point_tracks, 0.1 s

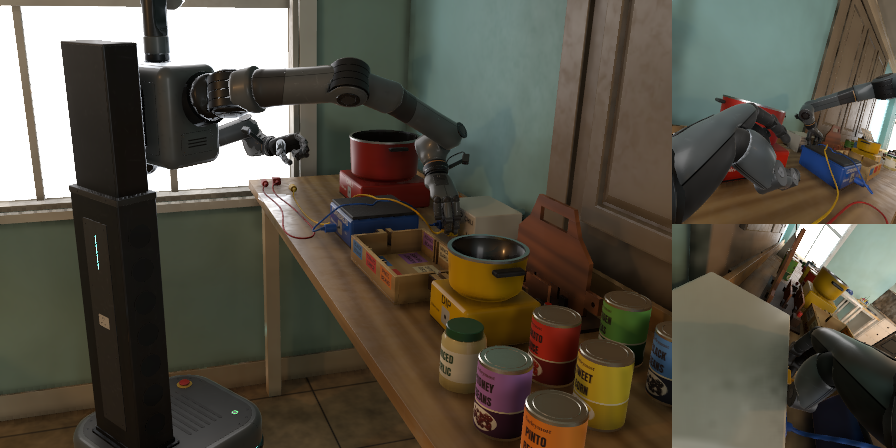R 287 6 1709, 8 97 23, 6 23 -97, 16, tips 9 34 121, 25 66 125, 6 68 125, -14 43 57. L -115 -203 2033, 33 62 -71, -87 50 3, 24, tips 17 -19 123, 26 -74 125, 6 -44 75, -13 -40 66. Base. Camera 574, 1 -95 -31
0: (446.8, 178.7, 1.681)
1: (447.2, 223.9, 1.727)
2: (450.3, 227.2, 1.692)
3: (0.009, 0.034, 0.121)
4: (0.025, 0.066, 0.125)
5: (0.006, 0.068, 0.125)
6: (-0.014, 0.043, 0.057)
10: (285.6, 134.4, 2.119)
11: (290.2, 159.1, 2.034)
12: (302.9, 151.8, 2.032)
13: (0.017, -0.019, 0.123)
14: (0.026, -0.074, 0.125)
15: (0.006, -0.044, 0.075)
16: (-0.013, -0.040, 0.066)
base: (0.000, 0.000, 0.000)

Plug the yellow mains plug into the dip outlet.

0: (449.6, 179.0, 1.680)
1: (451.9, 224.3, 1.722)
2: (454.6, 226.4, 1.701)
3: (0.023, 0.076, 0.096)
4: (0.023, 0.038, 0.113)
5: (0.006, 0.042, 0.112)
6: (-0.013, 0.042, 0.056)
10: (285.3, 134.4, 2.119)
11: (289.9, 159.0, 2.034)
12: (302.7, 151.6, 2.033)
13: (0.016, -0.018, 0.123)
14: (0.026, -0.073, 0.125)
16: (-0.013, -0.040, 0.067)
